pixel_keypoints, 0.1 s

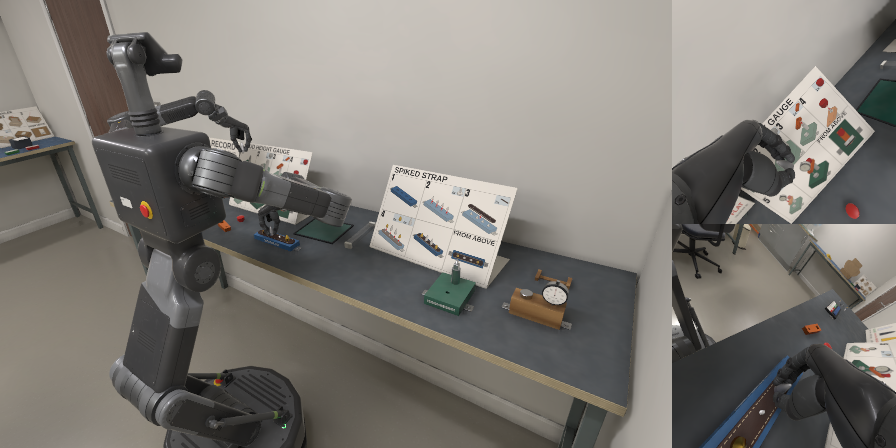R -244 28 1431, 7 89 46, -94 -9 32, 6, tips 14 35 124, 24 55 125, 6 57 125, -10 42 56, -22 42 51. L -375 -305 1528, 8 89 46, -78 34 -53, 7, tips 14 -34 124, 24 -54 125, 6 -57 125, -10 -43 56, -22 -42 51. Base. Camera 699, -7 -89 -45

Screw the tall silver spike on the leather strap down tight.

R430467500436511500434509501t501509498i499496499m500496498r500499501l501500500 L401341500405386502409386498t502492498i498506498m500504498r500501501l500500500 B500500500
